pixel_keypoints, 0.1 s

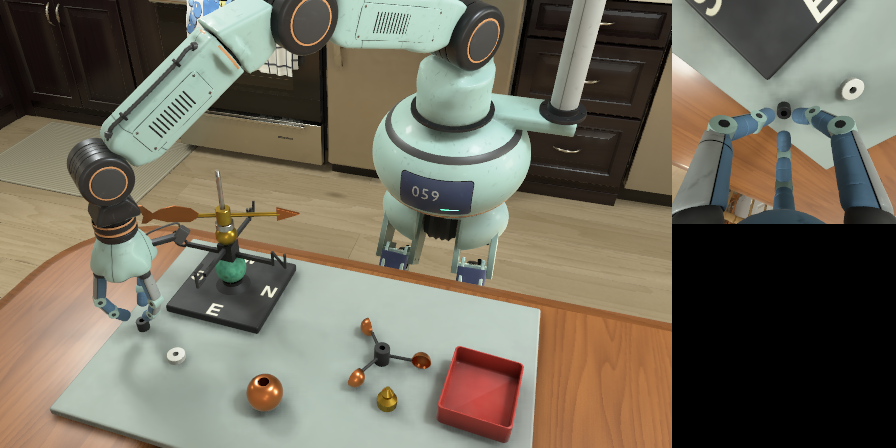R -315 134 944, 0 81 58, -4 58 -81, 24, tips 0 -20 146, 17 9 146, -18 10 146. Base. Camera 720, -1 -81 -59

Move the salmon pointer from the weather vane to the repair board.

R280495469305568482291612460t500488500i511507500m489506500 B500500500
